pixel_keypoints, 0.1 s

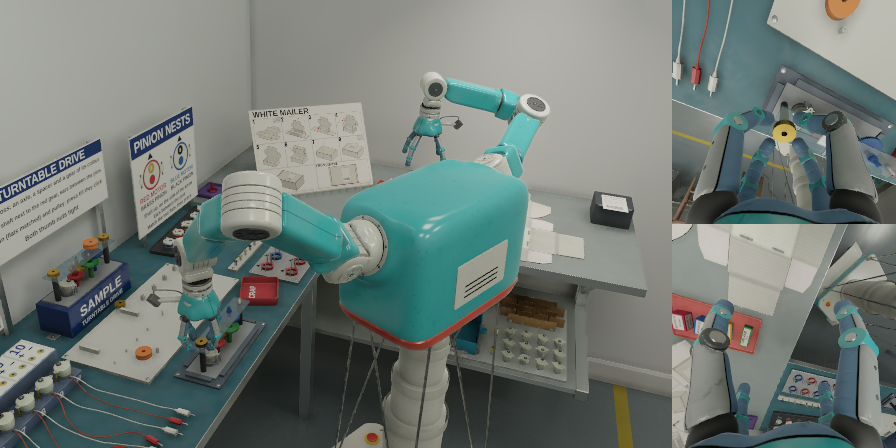R 261 -199 1877, -6 89 46, -71 28 -64, 126, tips 0 -73 123, 72 0 123, 0 72 123, -72 0 123. L -282 244 1321, -4 89 46, -80 -31 52, 33, tips 0 23 123, 23 0 123, 0 -23 123, -23 0 123. Base. Camera 925, 5 -89 -46

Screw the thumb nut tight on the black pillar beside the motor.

R591341500 L362600500355670491376673509t500499500i499500500m500500500r500500500 B500500500
